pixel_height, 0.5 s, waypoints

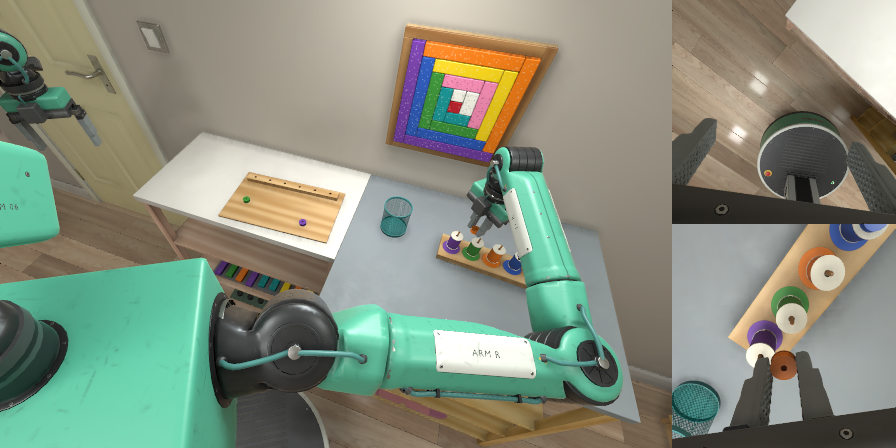R 372 610 492, -1 100 1, 41 1 -91, 21. L -625 457 614, 0 100 0, 98 0 17, 110. Base. Camera 753, 2 77 63, 100 -2 0

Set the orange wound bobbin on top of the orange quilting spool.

R510234143499501500497 L067141296500500500500 B500500500
